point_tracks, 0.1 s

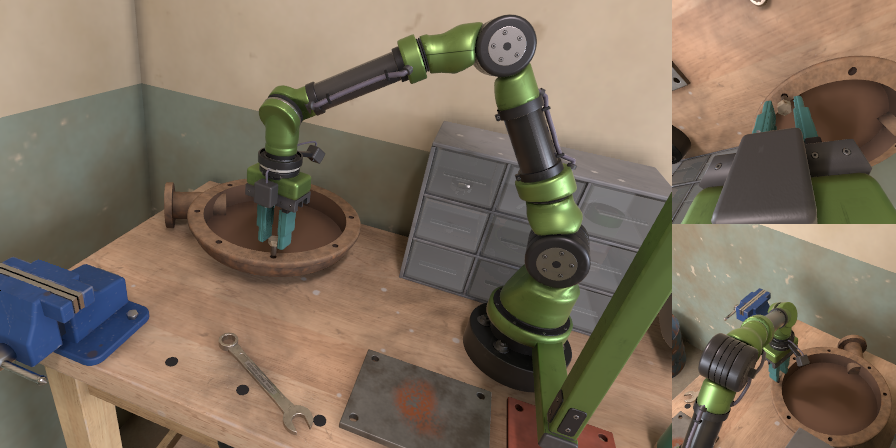R -105 21 765, -13 86 49, -88 -33 34, 29. Camera 542, 13 -86 -50
0: (278.5, 171.3, 0.705)
1: (285.8, 240.1, 0.756)
2: (262.1, 230.6, 0.773)

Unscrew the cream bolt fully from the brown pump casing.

0: (278.6, 171.2, 0.705)
1: (280.3, 242.3, 0.748)
2: (267.5, 228.2, 0.781)
